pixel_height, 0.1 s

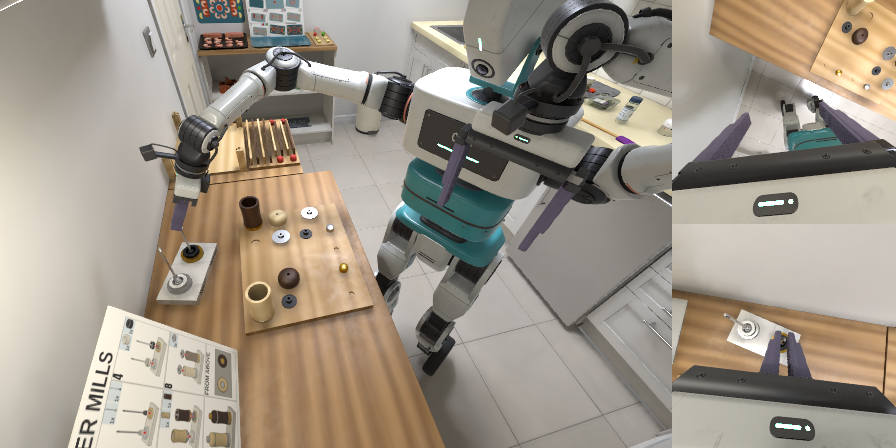R -379 568 547, -42 90 -12, -27 0 96, 12. L 250 337 354, 0 100 0, -73 0 69, 128. Base. Camera 719, 3 71 70, 100 -4 0

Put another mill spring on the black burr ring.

R182235101500500500488 L482217382 B500500500
